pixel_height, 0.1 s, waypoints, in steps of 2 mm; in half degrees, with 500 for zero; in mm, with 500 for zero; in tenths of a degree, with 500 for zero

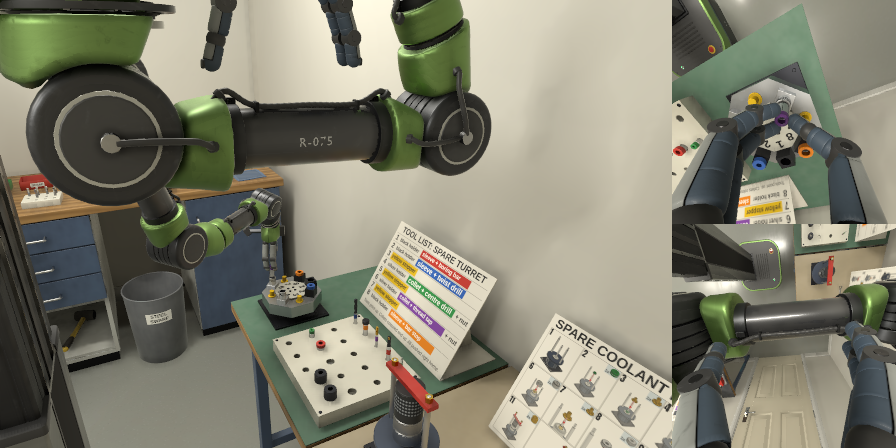R -52 23 497, 0 100 0, 90 0 44, 126, tips 0 -75 146, 12 74 147, -12 74 147. L -203 691 1286, -2 100 -7, 6 7 100, 6, tips 0 13 145, 12 -12 146, -12 -10 147. Base. Camera 1639, 0 39 92, 100 0 0

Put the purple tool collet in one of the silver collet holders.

R284052808500500500500 L271264474501500500494t500497498i500502499m500503499 B500500500
